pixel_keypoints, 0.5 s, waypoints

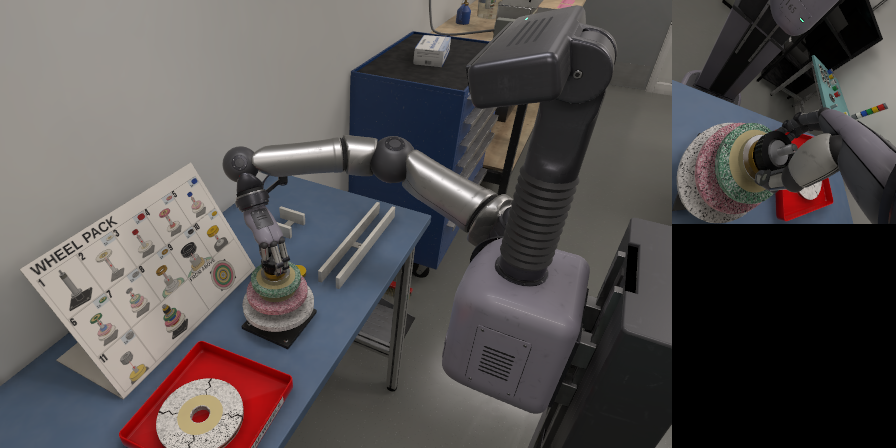R -123 74 974, 1 81 59, 49 51 -71, 49, tips 13 8 105, 20 69 105, 5 70 105, -9 34 55. Base. Camera 806, 0 -81 -59

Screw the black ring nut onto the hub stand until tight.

R433480500443542495434565505t502529494i498484497m500484496r500500497 B500500500
